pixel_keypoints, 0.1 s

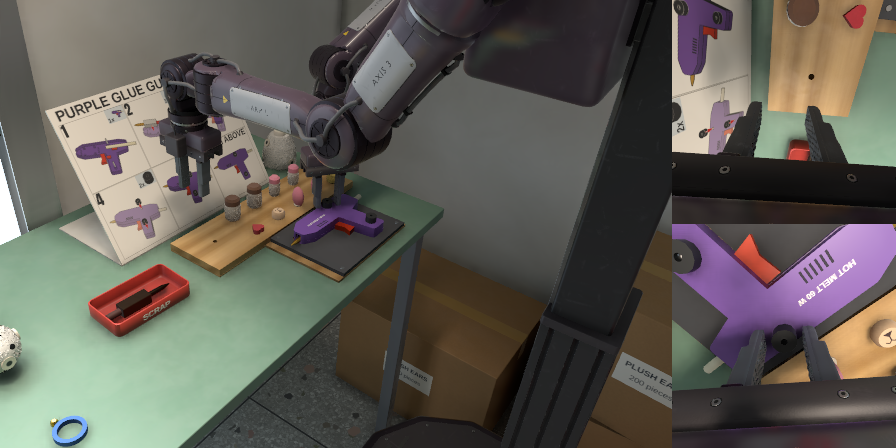R -18 -50 1266, -6 83 55, -94 14 -32, 34. L -264 -72 1125, -6 84 55, 82 35 -45, 40. Base. Camera 705, 6 -83 -55

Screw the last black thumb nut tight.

R494386500497461497483464503 L354352500 B500500500
